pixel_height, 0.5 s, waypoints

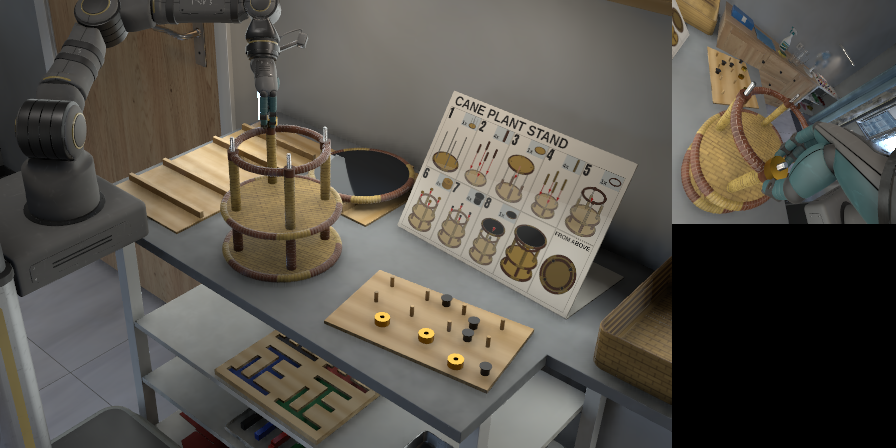R -123 758 1576, 0 100 1, 2 1 -100, 26, tips 12 17 105, 18 56 106, 3 55 105. Base. Camera 1005, 0 53 84, 100 -1 0

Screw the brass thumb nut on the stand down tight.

R269117249499348499508t500499500i499506500m500508500 B500500500
